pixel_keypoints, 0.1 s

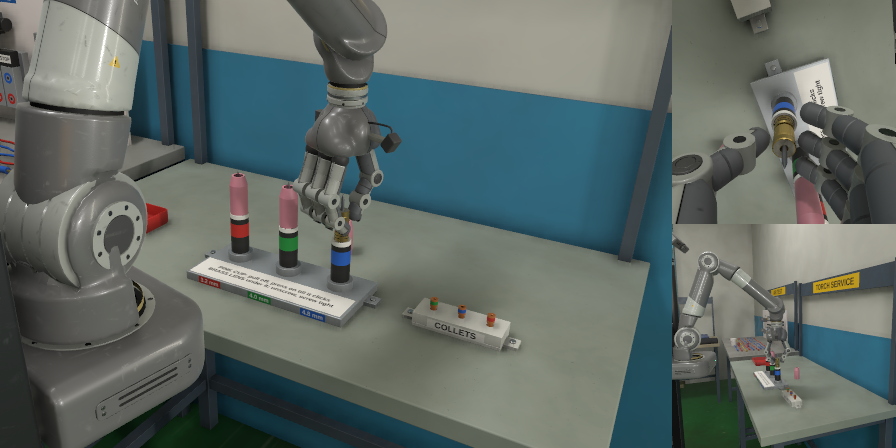R 10 -19 1060, -3 91 42, -75 25 -61, 28, tips 0 -27 176, 30 24 178, 0 24 179, -30 24 178. Camera 570, 3 -91 -41

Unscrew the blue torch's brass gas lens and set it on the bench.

R508372500516476498495485502t500500500i500500500m500500500r500500500
